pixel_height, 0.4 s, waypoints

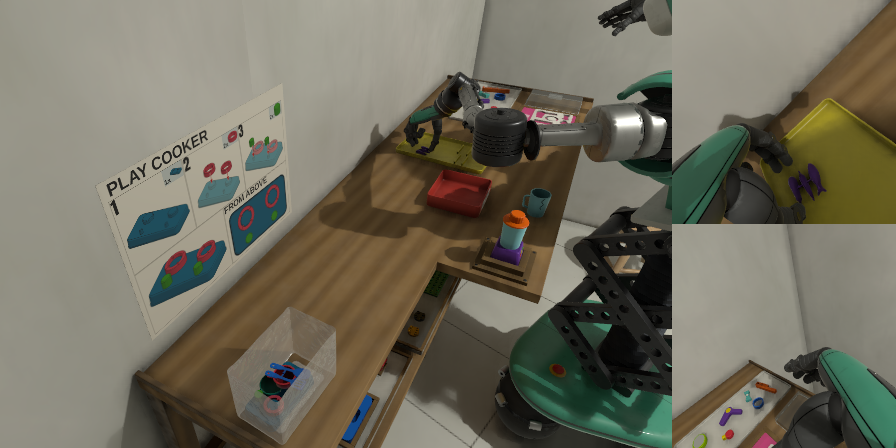R 799 344 1439, -75 64 14, 10 -10 99, 96, tips 15 -12 123, 21 106 124, 4 106 125, -13 107 122, -28 104 102. L 251 616 1222, 0 100 -1, 77 -1 -64, 42, tips 15 -18 124, 24 -75 125, 6 -75 125, -10 -40 66, -22 -39 60. Base. Camera 650, 0 60 80, 100 0 0

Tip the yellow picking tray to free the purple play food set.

R608024306t500500500 L423144026500497500501t500500500i500500500m500500500r500500499l500500499
